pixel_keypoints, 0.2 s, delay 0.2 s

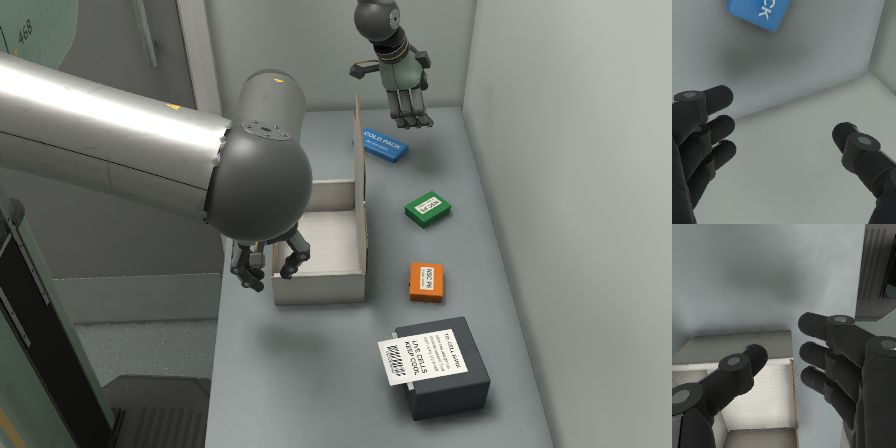R -97 70 1057, 2 71 71, -100 4 -1, 23, tips 0 -21 145, 23 19 146, 0 19 146, -23 19 146. L 161 -234 1353, 40 47 79, 18 -88 43, 72, tips 0 46 145, 23 -44 147, 0 -44 147, -23 -44 147. Base. Camera 932, -2 -71 -70

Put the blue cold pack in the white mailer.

R428483500450567500419569500t500500500i500500500m500500500r500500500 L550259549563314544539355536t500500500i500500500m500500500r500500500 B500500500
